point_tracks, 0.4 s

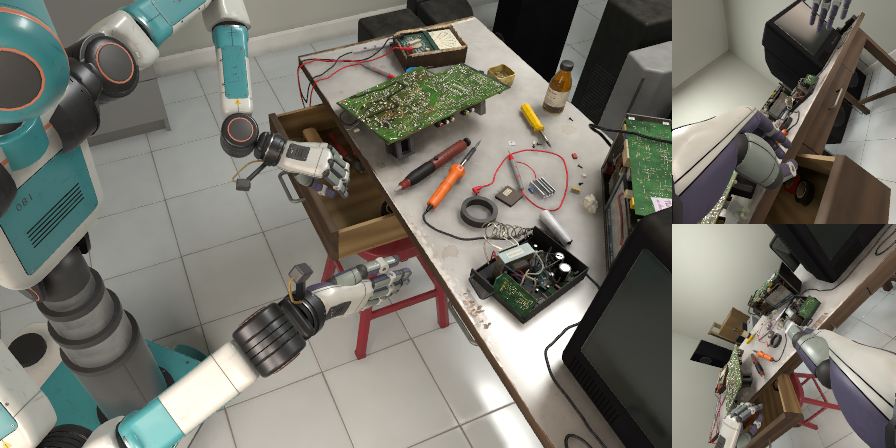R 18 40 892, 0 -66 75, 93 28 25, 27, tips 56 104 74, 27 141 91, 4 150 97, -17 141 92, -40 121 80. L 1 -64 1150, 55 52 65, -79 9 60, 13, tips 15 -34 122, 21 -66 123, 4 -58 123, -12 -62 119, -27 -64 108. Camera 976, -1 -66 -75
0: (348.3, 308.1, 0.801)
1: (332.9, 244.4, 0.886)
2: (360.6, 252.6, 0.897)
3: (0.056, 0.104, 0.074)
4: (0.027, 0.141, 0.091)
5: (0.004, 0.150, 0.097)
6: (-0.017, 0.141, 0.092)
7: (-0.040, 0.121, 0.080)
10: (300.0, 155.1, 1.072)
11: (329.0, 191.9, 1.160)
12: (342.2, 190.0, 1.140)
13: (0.015, -0.034, 0.122)
14: (0.021, -0.066, 0.123)
15: (0.004, -0.058, 0.123)
16: (-0.012, -0.062, 0.119)
17: (-0.027, -0.064, 0.108)

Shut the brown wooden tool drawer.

0: (348.5, 308.0, 0.801)
1: (333.2, 244.3, 0.886)
2: (360.7, 252.4, 0.897)
3: (0.055, 0.104, 0.074)
6: (-0.017, 0.142, 0.092)
10: (262.0, 184.7, 1.106)
11: (301.4, 215.3, 1.184)
12: (309.3, 211.3, 1.171)
13: (0.015, -0.040, 0.122)
14: (0.021, -0.061, 0.123)
15: (0.004, -0.051, 0.123)
16: (-0.012, -0.056, 0.119)
17: (-0.028, -0.054, 0.107)
